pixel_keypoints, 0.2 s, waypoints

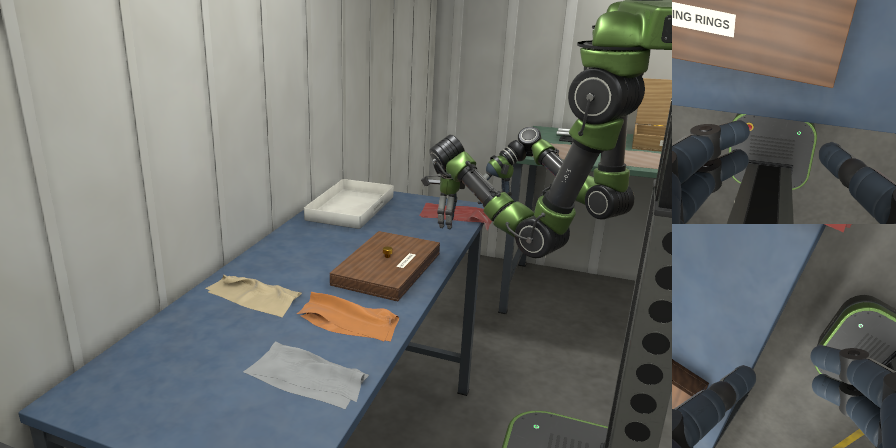R 507 -74 2062, -27 94 19, 95 23 21, 39, tips 0 -29 145, 12 27 146, -12 27 146. L 333 -13 1850, 1 93 37, 38 -34 86, 49, tips 0 34 145, 12 -33 146, -12 -33 146. Base. Camera 1690, -1 -93 -38

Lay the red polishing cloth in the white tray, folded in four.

R671419510646461515664472514t500494500i500506500m500506500 L613435500613485502608499498t500500500i500500500m500500500 B500500500
